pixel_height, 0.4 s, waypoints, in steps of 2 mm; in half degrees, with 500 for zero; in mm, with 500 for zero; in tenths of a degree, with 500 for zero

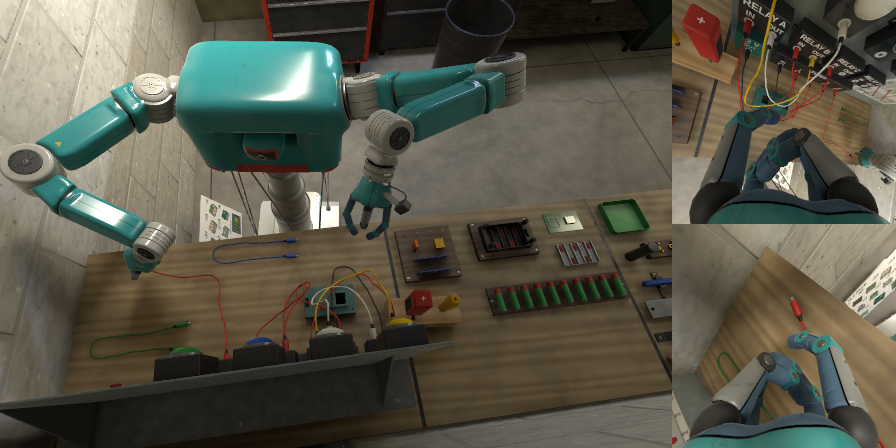R -536 911 292, -60 80 -1, 80 60 -2, 0, tips 0 22 80, 15 0 123, 0 -8 98, -15 0 123. L 63 667 288, -18 80 -58, -24 -60 -76, 0, tips 0 -22 80, 15 0 123, 0 8 97, -15 0 123. Base. Camera 1860, 1 91 42, 100 -1 0

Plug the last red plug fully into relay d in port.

R136262451502509500500t500501505i500500500m500490490r500500500 L361231597500500500500t500499505i500500500m500510490r500500500 B500500500
